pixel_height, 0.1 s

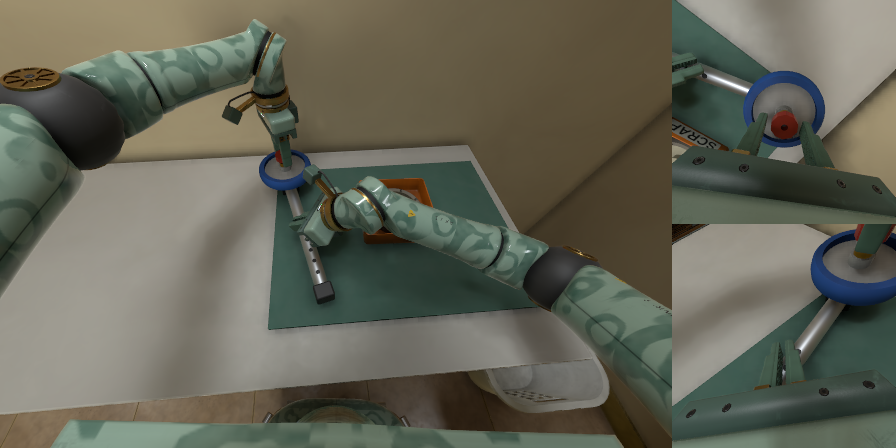R -85 457 319, -67 68 31, 40 -2 91, 6. L -125 394 473, -1 100 0, -47 0 88, 46. Base. Camera 510, 0 82 57, 100 0 0

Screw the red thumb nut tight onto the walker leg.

R297223050499500499502 L282153115500445500500 B500500500
